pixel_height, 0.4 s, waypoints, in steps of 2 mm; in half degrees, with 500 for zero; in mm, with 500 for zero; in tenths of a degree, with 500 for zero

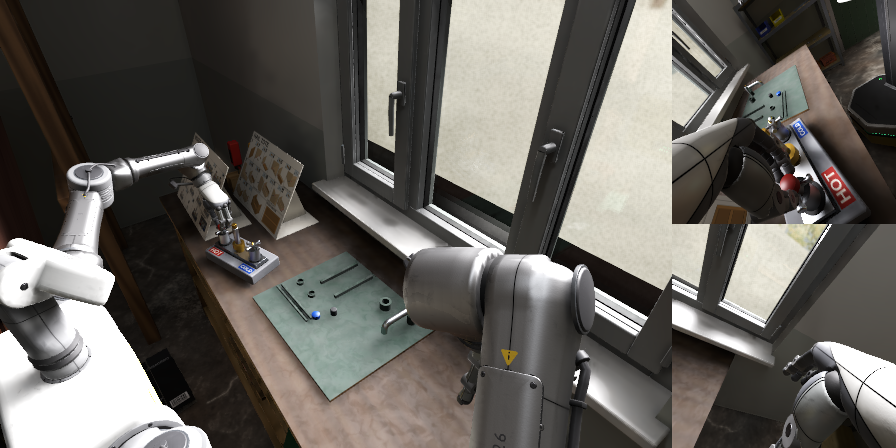R 193 466 309, 0 100 1, 96 0 27, 104, tips 9 -10 133, 25 112 135, 7 113 135, -11 113 131. L -444 778 1143, 1 100 1, -79 0 61, 18, tips 16 -33 134, 25 -67 135, 7 -66 136, -12 -46 60. Base. Camera 1690, -3 57 82, 100 5 0

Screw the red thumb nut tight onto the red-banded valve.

R505376612500500500500 L220224456500594502485t501488497i499504499m500506498r500500500 B500500500
